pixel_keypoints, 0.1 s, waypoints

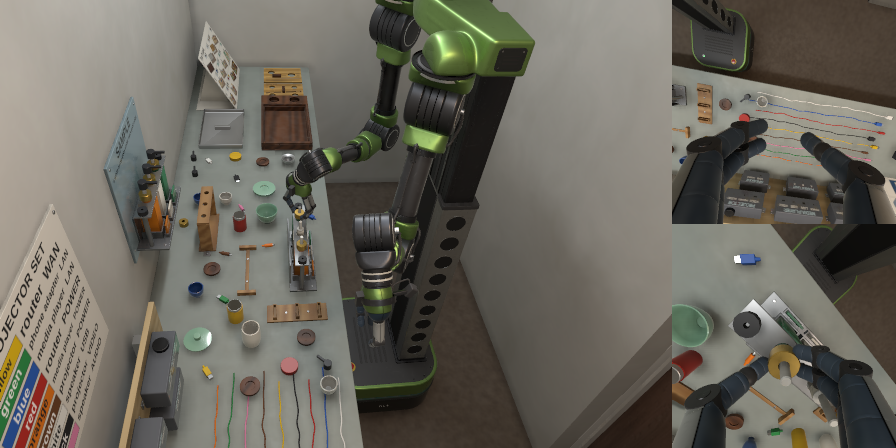R -123 -40 1654, -2 74 67, 85 37 -38, 23, tips 0 -23 144, 12 18 146, -12 18 146. L 71 226 1034, -7 72 69, 20 69 -70, 36, tips 0 27 145, 12 -26 147, -12 -26 147. Base. Camera 1288, 7 -72 -69

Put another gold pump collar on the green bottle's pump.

R463439500460477501465485499t500498500i500501500m500501500 L540605500536676498529640502t500500500i500500500m500500500 B500500500
